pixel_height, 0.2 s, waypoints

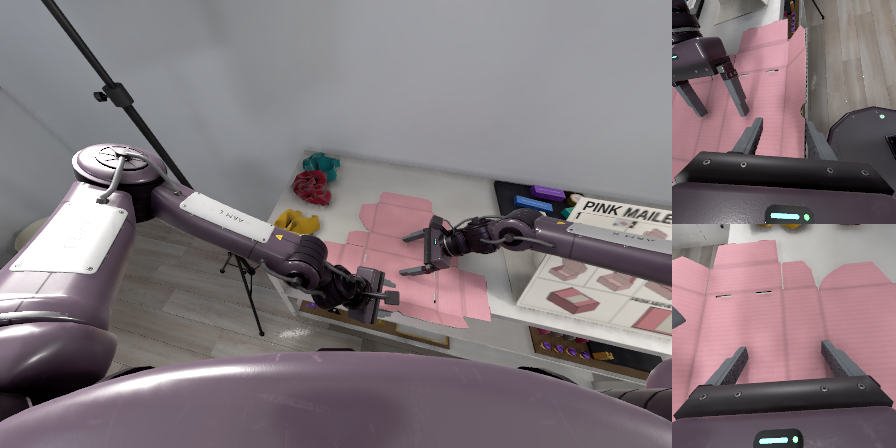R 206 593 311, -63 76 16, 25 0 97, 103. L 128 560 172, 64 75 13, -24 36 -90, 58. Base. Head 0 54. Camera 611, 0 81 58, 100 0 0

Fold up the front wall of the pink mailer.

R404256010500500498501 L391280071495499501499 B500500500
